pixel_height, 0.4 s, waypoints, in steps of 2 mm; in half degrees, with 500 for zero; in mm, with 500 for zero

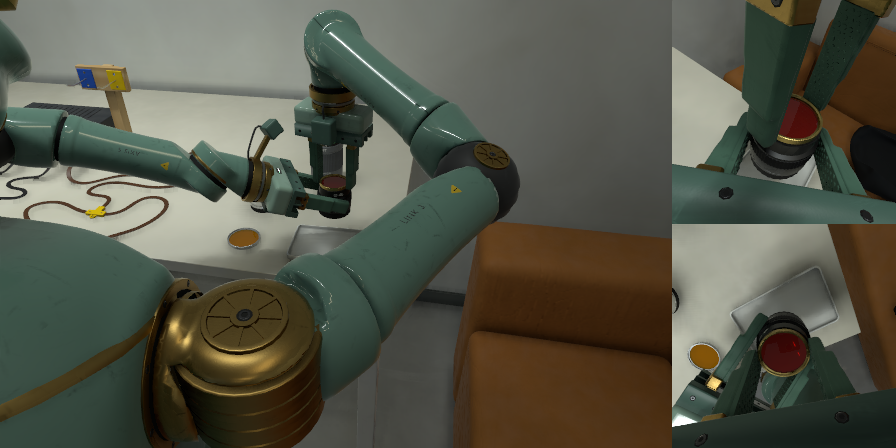R -8 392 687, 0 100 0, 91 0 -41, 47. L -8 428 686, 89 38 27, 29 0 -96, 56. Camera 1319, -1 58 82, 100 1 0

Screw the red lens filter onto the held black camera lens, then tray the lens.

R333176463500598500496 L333195445500500500493
